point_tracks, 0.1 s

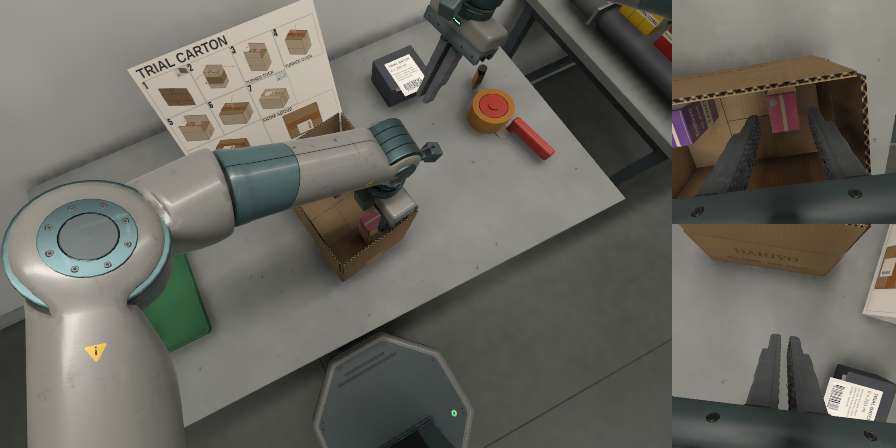R 181 -261 660, -18 43 88, -56 -78 27, 8. L 81 -21 695, 4 29 96, 55 79 -27, 54. Base. Camera 807, -4 -30 -95
0: (456.3, 35.4, 0.554)
1: (430.5, 96.5, 0.657)
2: (421.5, 86.8, 0.664)
10: (378.6, 190.9, 0.580)
11: (384.0, 227.0, 0.685)
12: (363.5, 199.4, 0.705)
base: (0.000, 0.000, 0.000)

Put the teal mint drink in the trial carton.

0: (456.2, 35.5, 0.554)
1: (430.6, 96.8, 0.656)
2: (421.3, 86.8, 0.664)
10: (380.5, 173.4, 0.508)
11: (386.2, 217.0, 0.612)
12: (363.3, 186.6, 0.632)
